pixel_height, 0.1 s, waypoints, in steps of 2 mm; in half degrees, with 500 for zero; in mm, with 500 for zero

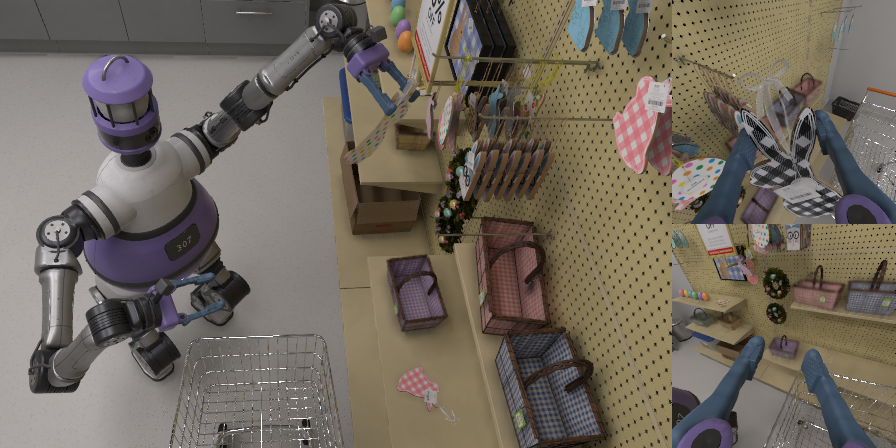R -176 1052 563, 81 28 51, 42 32 -85, 45. L 192 770 867, 65 36 -67, -67 -16 -73, 65. Camera 2306, 6 81 58, 100 -8 0

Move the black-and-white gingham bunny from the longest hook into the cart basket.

R230272638500499507501 L396120757500509515491
